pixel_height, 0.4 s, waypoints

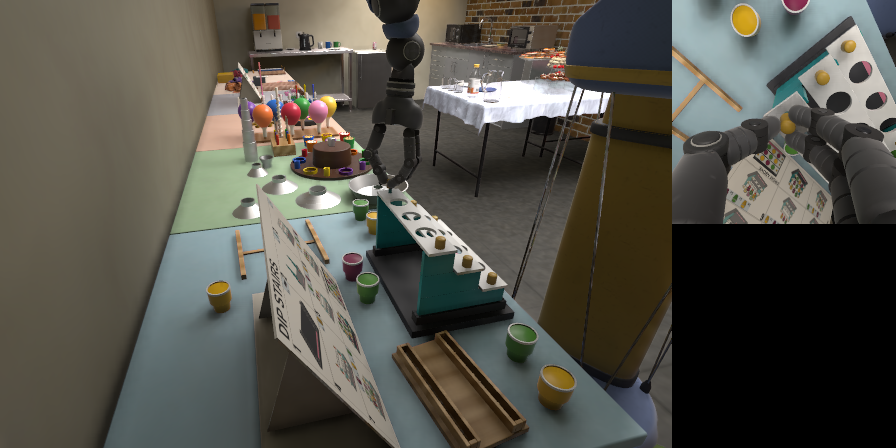R 115 322 820, -9 99 -10, 87 3 -49, 5, tips 0 -15 176, 15 14 178, -15 12 178. Base. Camera 543, -1 47 88, 100 3 0

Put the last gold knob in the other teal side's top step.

R388180212500500500495t500505498i500496499m500496499 B500500500
